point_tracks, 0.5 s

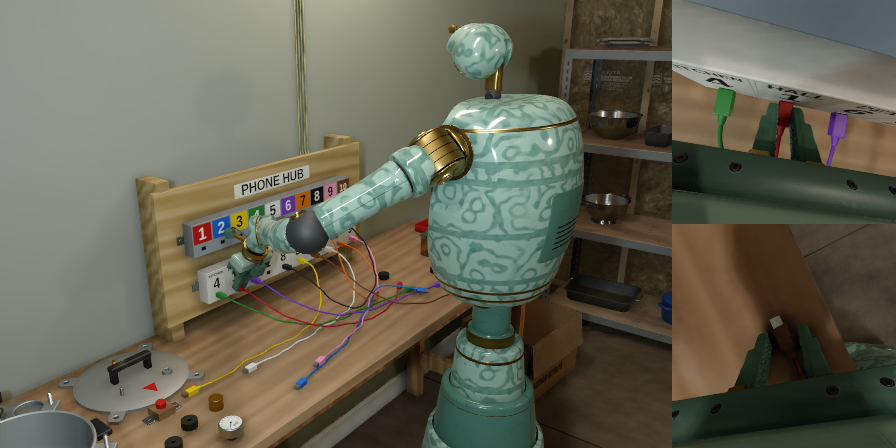R 457 156 2031, 42 72 55, 60 23 -77, 31. L -261 165 1689, -38 71 59, 65 -26 72, 14. Base. Camera 818, -2 -95 -32
0: (463.6, 245.0, 1.966)
1: (468.9, 268.6, 2.051)
2: (481.0, 273.2, 2.012)
10: (252.0, 253.6, 1.618)
11: (243.7, 281.7, 1.701)
12: (234.1, 285.8, 1.676)
base: (0.000, 0.000, 0.000)

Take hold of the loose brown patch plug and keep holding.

0: (464.0, 244.8, 1.965)
1: (472.9, 269.8, 2.039)
2: (477.6, 271.6, 2.023)
10: (252.7, 253.2, 1.615)
11: (242.4, 282.3, 1.694)
12: (236.7, 284.7, 1.679)
